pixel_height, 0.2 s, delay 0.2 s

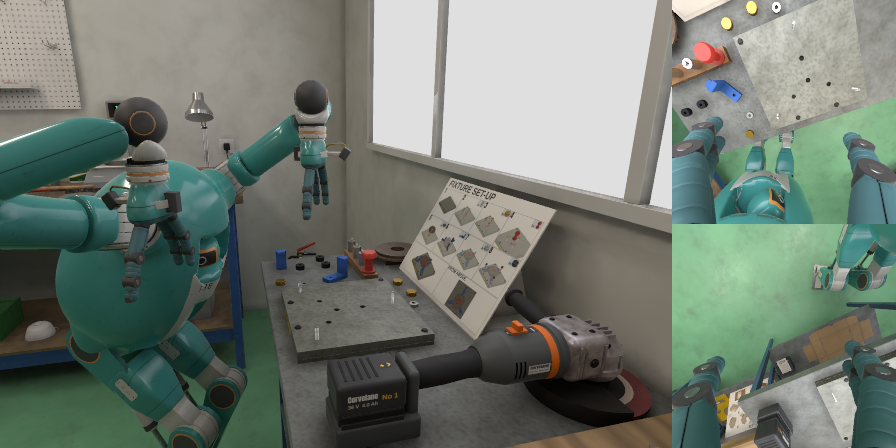R -284 248 631, 0 100 0, 17 0 99, 126, tips 0 -75 146, 12 74 147, -12 74 147. L -51 208 932, 0 100 0, -17 0 -99, 126, tips 0 75 145, 12 -74 147, -12 -74 147. Base. Camera 455, 0 26 97, 100 1 0

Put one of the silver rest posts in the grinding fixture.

R160272207500500500500 L314205247 B492540458
